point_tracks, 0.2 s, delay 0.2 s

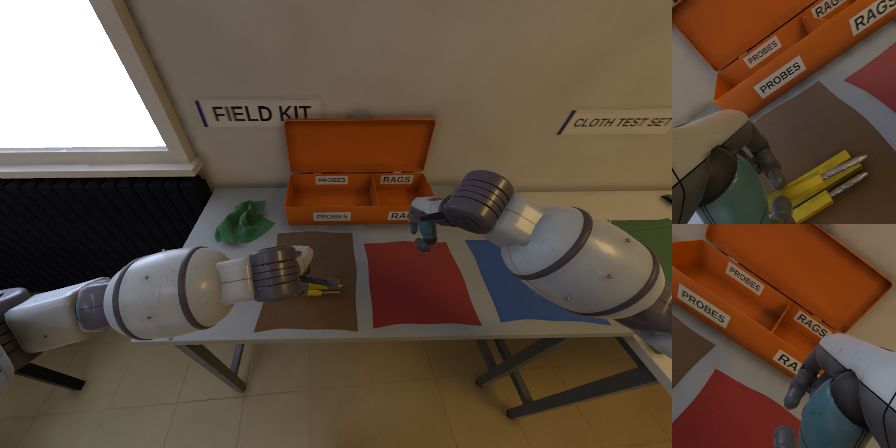R 216 39 646, 1 71 71, -1 -71 71, 10, tips 24 36 133, 26 79 135, 9 54 92. L -85 161 655, 0 71 70, 1 70 -71, 0, tips 24 -42 133, 27 -71 135, 9 -55 81. Base. Head 0 45. Camera 1447, 0 -71 -71
0: (427.8, 203.2, 0.561)
1: (417.3, 241.9, 0.635)
2: (414.4, 233.4, 0.656)
3: (0.024, 0.036, 0.133)
4: (0.026, 0.079, 0.135)
5: (0.009, 0.054, 0.092)
10: (299.2, 254.9, 0.571)
11: (303.3, 285.6, 0.648)
12: (303.9, 279.0, 0.662)
13: (0.024, -0.042, 0.133)
14: (0.027, -0.071, 0.135)
15: (0.009, -0.055, 0.081)
base: (0.000, 0.000, 0.000)
head: (0.001, 0.786)

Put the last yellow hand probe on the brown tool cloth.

0: (427.8, 203.2, 0.561)
1: (417.2, 241.9, 0.635)
2: (414.4, 233.4, 0.656)
5: (0.009, 0.054, 0.093)
10: (299.4, 255.9, 0.574)
11: (303.3, 286.2, 0.652)
12: (303.9, 279.7, 0.666)
13: (0.025, -0.045, 0.132)
14: (0.028, -0.068, 0.133)
